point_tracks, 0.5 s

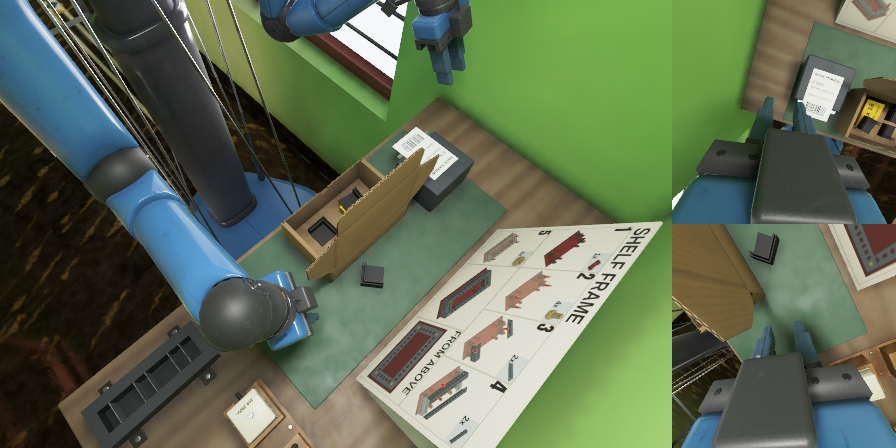R -51 134 620, 25 17 95, 38 89 -26, 30. L 211 -282 706, 38 56 74, -62 75 -25, 30. Base. Camera 730, 1 -43 -90
0: (274.0, 309.2, 0.506)
1: (297.9, 291.5, 0.627)
2: (309.1, 320.9, 0.614)
10: (438.2, 5.8, 0.617)
11: (442.5, 78.4, 0.699)
12: (457.3, 60.7, 0.712)
base: (0.000, 0.000, 0.000)

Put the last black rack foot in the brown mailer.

0: (367.7, 289.3, 0.506)
1: (364.6, 268.0, 0.628)
2: (373.3, 298.1, 0.622)
10: (438.5, 5.7, 0.617)
11: (442.6, 78.2, 0.700)
12: (457.5, 60.6, 0.712)
